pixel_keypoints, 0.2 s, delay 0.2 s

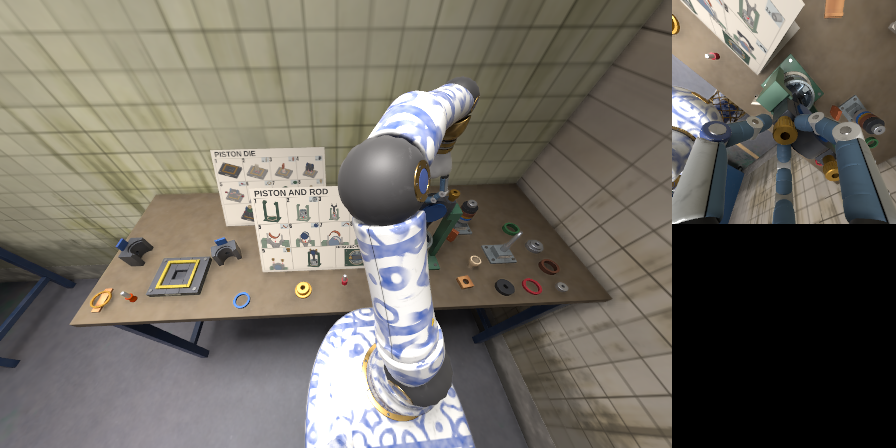R 235 -81 626, 1 63 78, 95 -25 19, 30, tips 0 -24 145, 19 11 145, -20 12 145. Base. Camera 753, 0 -63 -77

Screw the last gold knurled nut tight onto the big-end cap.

R597400501577458501589452500t500500501i500500501m499500501 B500500500
